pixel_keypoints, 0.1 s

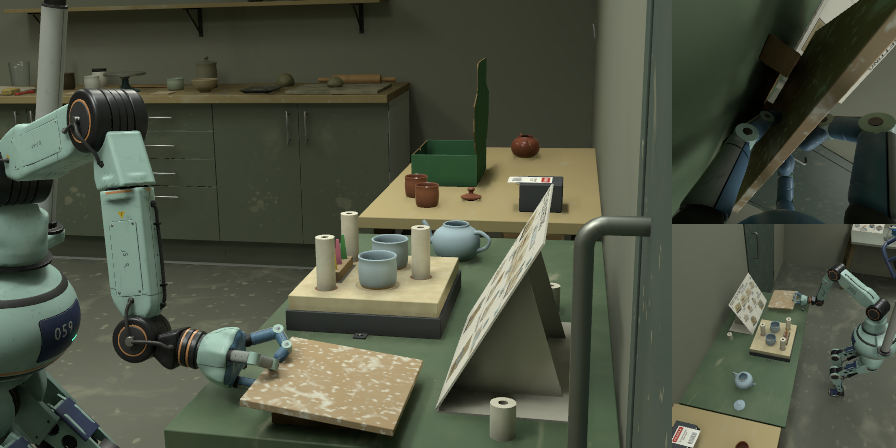R -63 225 1407, 96 19 -21, 13 -95 -27, 18, tips 0 -10 151, 17 12 109, -17 11 110. Base. Camera 1362, -3 -97 -24

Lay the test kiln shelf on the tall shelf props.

R382690500455730499457691498t500530482i500495497m500496497 B500500500
